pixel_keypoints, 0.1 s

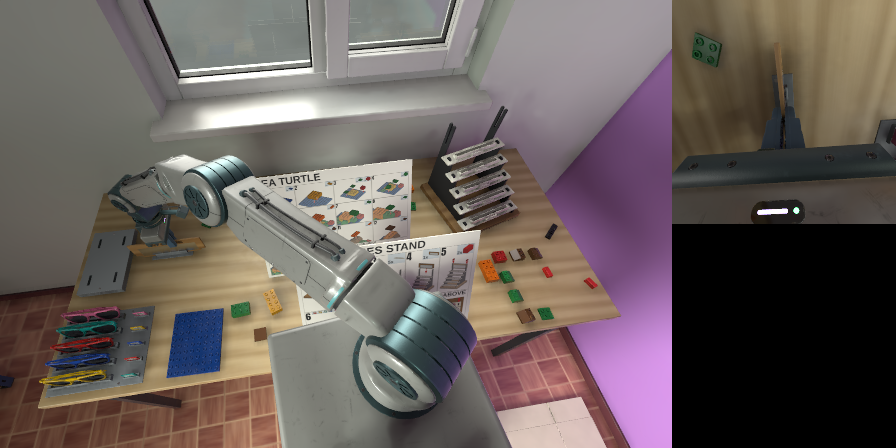R -471 51 930, 0 54 84, 15 83 -54, 3. Base. Head -14 57. Camera 872, 0 -54 -84

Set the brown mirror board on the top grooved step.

R316489493336520491335526496 B500500500
